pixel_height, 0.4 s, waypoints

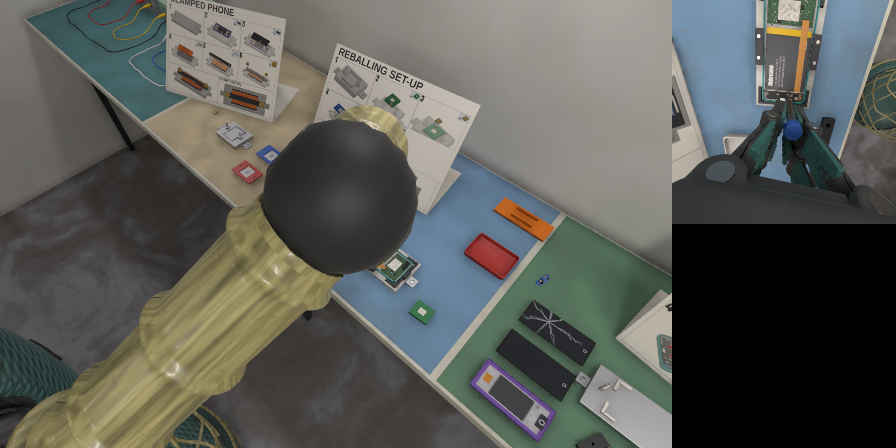R 33 760 576, 0 100 0, -83 0 -56, 8. Base. Camera 856, -1 81 58, 100 1 0

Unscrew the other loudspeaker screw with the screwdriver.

R349214096500466500498 B500500500
